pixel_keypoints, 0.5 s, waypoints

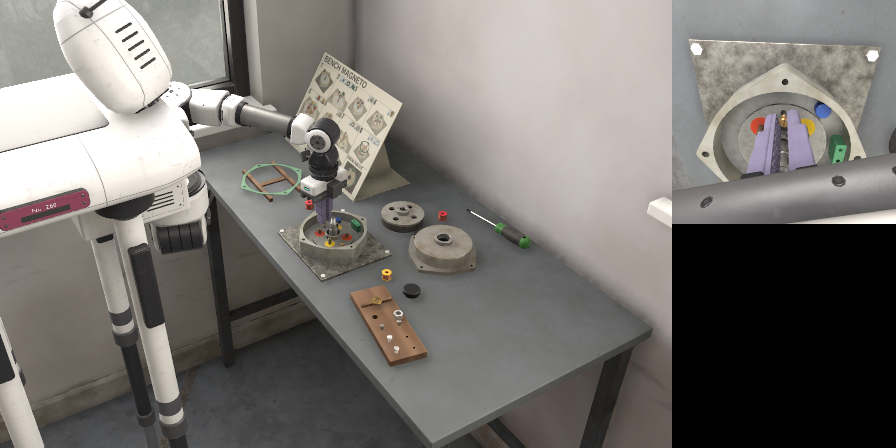R -28 -17 1784, 1 82 57, 70 -41 58, 9. Base. Camera 1065, 0 -82 -57

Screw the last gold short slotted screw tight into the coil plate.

R487427501486493502490487500
